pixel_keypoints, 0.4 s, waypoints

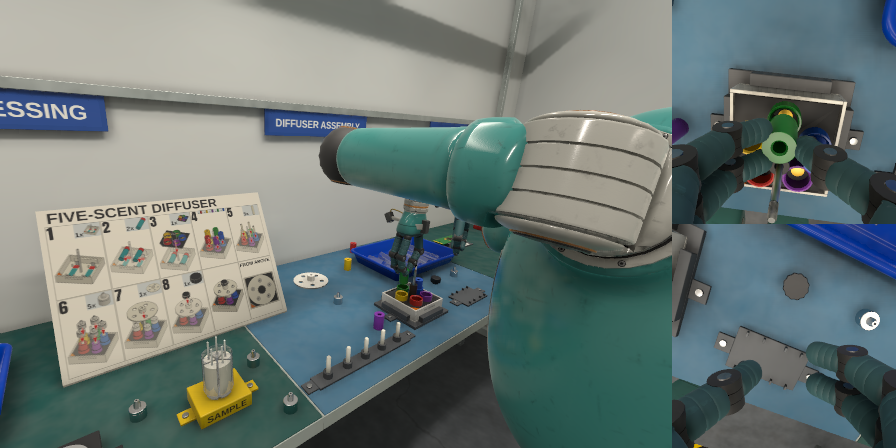R 336 64 921, -5 96 28, 42 -24 88, 28, tips 0 -23 145, 12 22 146, -12 22 147. L 176 111 836, -10 97 24, 75 -9 66, 13, tips 0 15 145, 12 -16 147, -12 -15 146. Base. Camera 436, 5 -96 -28

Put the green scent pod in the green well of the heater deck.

R626470500t500500500i500499500m500501500 L576500500570567495565570506t500488495i500510497m500508497 B500500500
